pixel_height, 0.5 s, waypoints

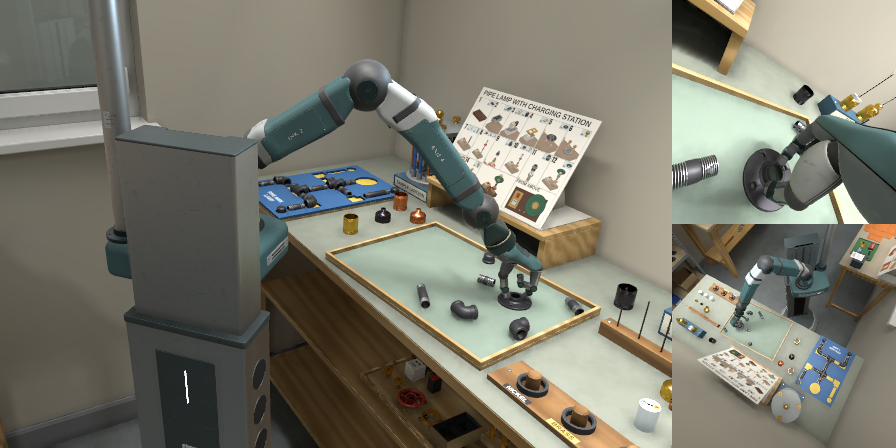R 432 713 1215, 0 100 0, 100 0 -3, 14, tips 16 24 124, 17 63 125, 6 44 67. Base. Camera 743, 1 41 91, 100 -3 0

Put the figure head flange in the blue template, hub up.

R521276072499498500486t502522494i502479492m500500496
